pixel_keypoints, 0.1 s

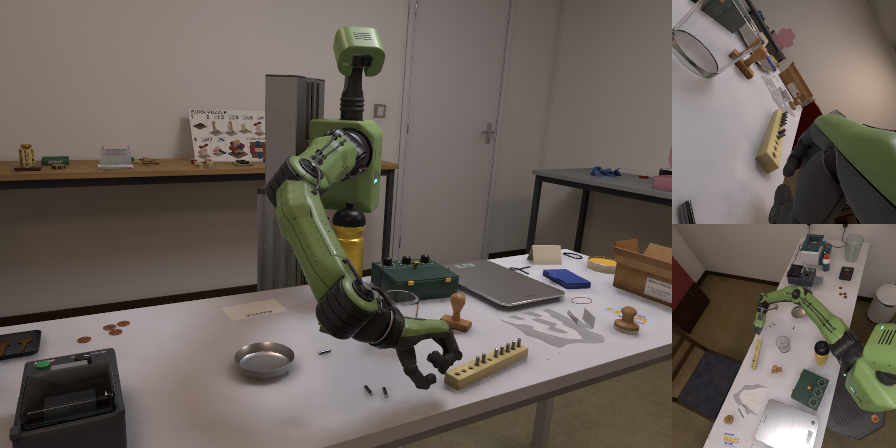R 167 248 802, 44 89 13, 72 -43 55, 4, tips 18 33 106, 18 61 108, 6 44 74, -10 40 66. Base. Camera 1196, 4 -97 -24

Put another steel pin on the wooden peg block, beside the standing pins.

R576637483589745494603733492t500500500i500500500m500500499r500500500 B500500500
